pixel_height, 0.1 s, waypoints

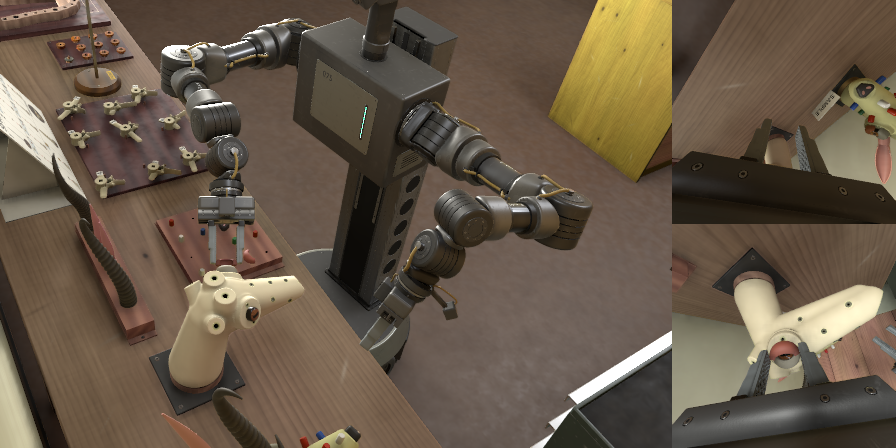R -90 948 876, 11 54 -83, 99 0 13, 40. L 195 958 717, -43 86 -28, -36 -45 -82, 34. Base. Camera 1162, 9 68 72, 99 -13 0

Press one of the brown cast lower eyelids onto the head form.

R226263208501499503491 L370337203500500500501 B500500500
